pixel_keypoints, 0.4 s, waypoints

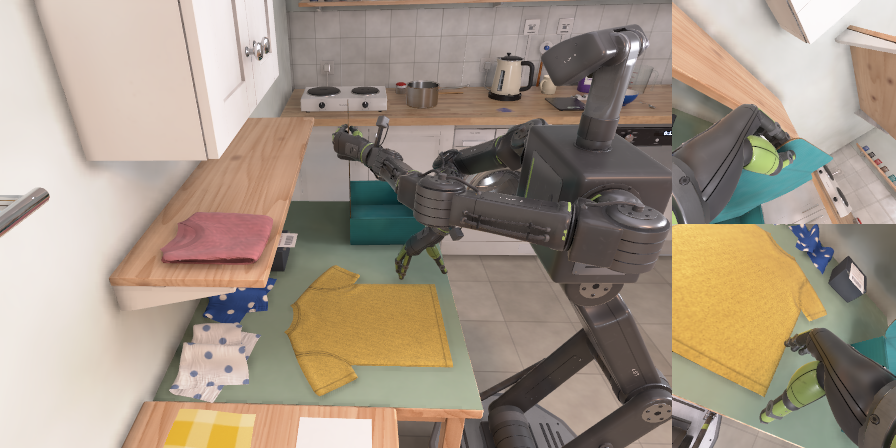R 239 134 1243, 18 85 50, -98 12 14, 96, tips 15 -12 123, 21 106 124, 4 106 125, -13 107 122, -28 104 102. L 34 -273 1296, 4 -53 84, 100 4 -2, 2, tips 16 -36 124, 21 -54 126, 3 -53 125, -13 -52 122, -28 -50 109. Base. Camera 1625, -3 -86 -51

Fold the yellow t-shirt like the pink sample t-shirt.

R581516500606567499564574500t500500500m500500500r501502500 L510381499521358499499357500t499521500i500476499m500477500r500477500l500471500 B500500500
